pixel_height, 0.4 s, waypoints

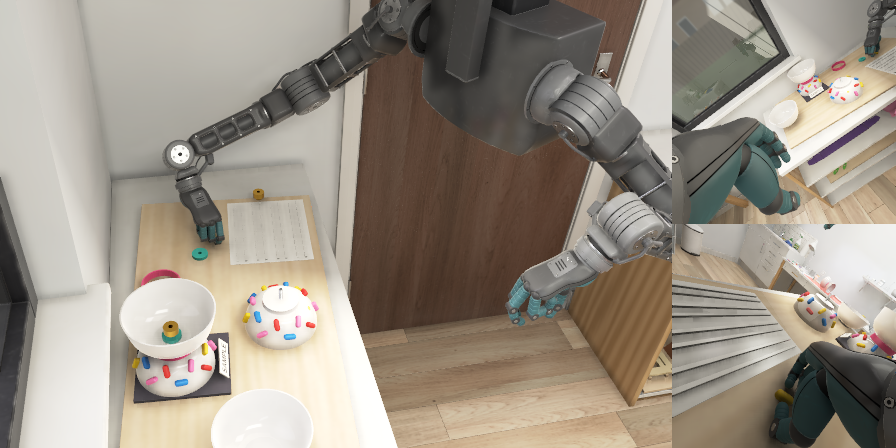R -260 1176 1372, 1 100 -2, 60 -2 -80, 11, tips 18 28 107, 18 66 108, 6 43 74, -10 40 66. L 373 871 853, 0 100 0, 98 0 21, 40, tips 15 -19 125, 23 -74 125, 6 -74 125, -10 -40 66. Base. Camera 1183, 3 63 78, 100 -4 0

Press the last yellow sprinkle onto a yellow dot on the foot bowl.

R210239007500500500493t500504500i500495500m500500500r500500500 L534312312500500500499t500500499i500500500m500500500r500500500 B500500500
